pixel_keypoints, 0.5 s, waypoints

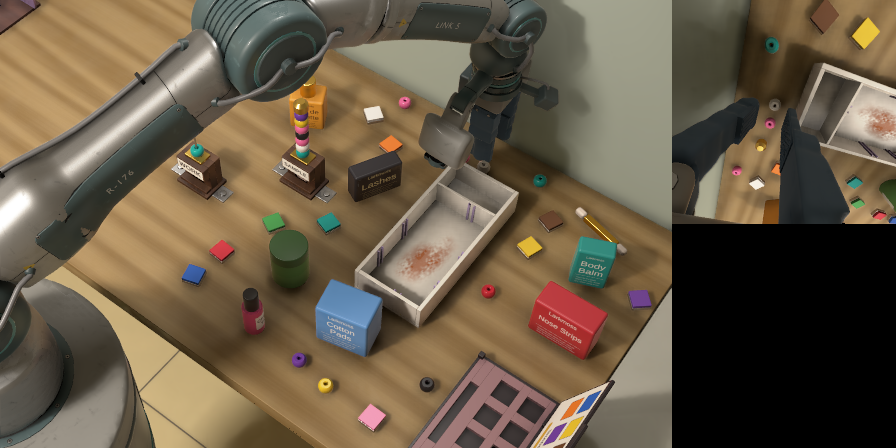R 210 -107 1454, 1 59 81, -59 66 -47, 32. Base. Camera 1176, 0 -59 -81

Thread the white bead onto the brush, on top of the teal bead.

R651335533651401530633434531 B500500500
